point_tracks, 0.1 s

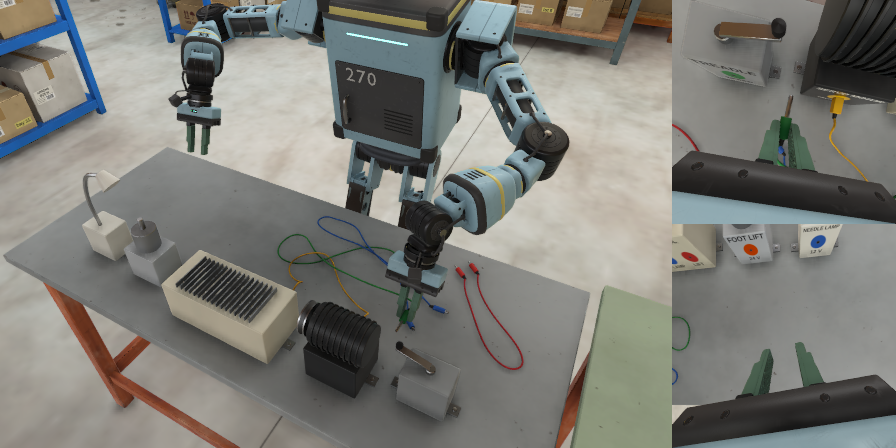R -390 -211 1369, -13 94 30, -94 -21 26, 32. L 148 186 1019, -15 91 40, -86 -32 40, 13. Base. Camera 911, -1 -75 -66
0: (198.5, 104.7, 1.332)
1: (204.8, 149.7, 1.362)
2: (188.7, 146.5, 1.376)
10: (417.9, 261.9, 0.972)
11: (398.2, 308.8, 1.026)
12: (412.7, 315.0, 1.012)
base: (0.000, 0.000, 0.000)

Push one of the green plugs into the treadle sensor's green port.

0: (198.5, 104.8, 1.333)
1: (204.8, 149.7, 1.362)
2: (188.7, 146.6, 1.376)
10: (419.1, 262.8, 0.971)
11: (402.1, 310.9, 1.023)
12: (411.0, 314.6, 1.015)
